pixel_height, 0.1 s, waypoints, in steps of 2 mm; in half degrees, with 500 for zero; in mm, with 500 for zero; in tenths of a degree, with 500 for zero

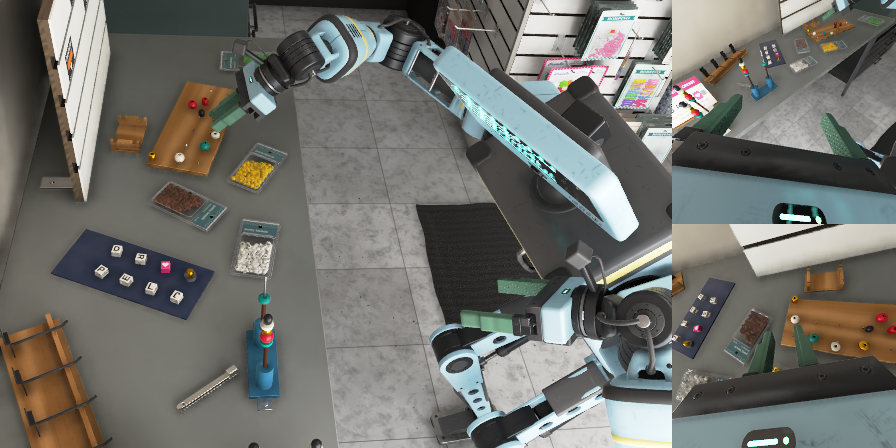R -133 905 1118, -73 66 -17, -21 2 98, 27. L 293 760 601, -76 50 43, 61 30 74, 110. Base. Camera 1832, 8 72 69, 99 -11 0

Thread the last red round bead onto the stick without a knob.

R211107458500508499500 L489301536 B500500500
